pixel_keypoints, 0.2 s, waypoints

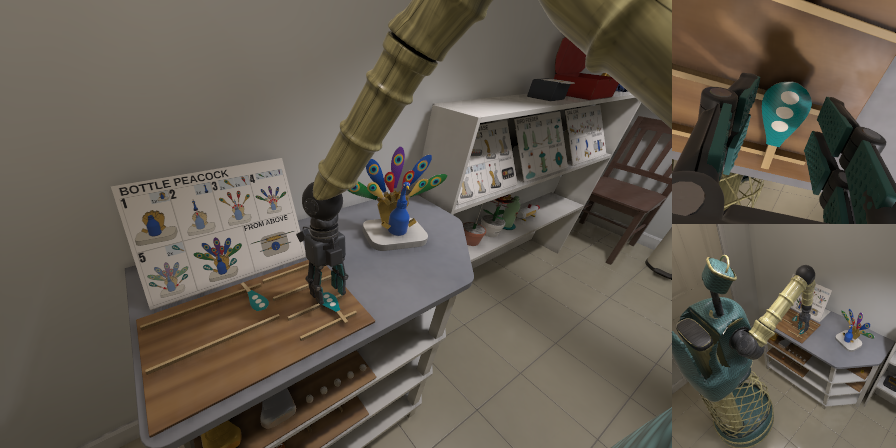R -20 158 753, 3 90 43, 85 -26 47, 49. Base. Camera 1376, 4 -84 -54

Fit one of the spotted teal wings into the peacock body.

R488538510478608510502593509 B500500500
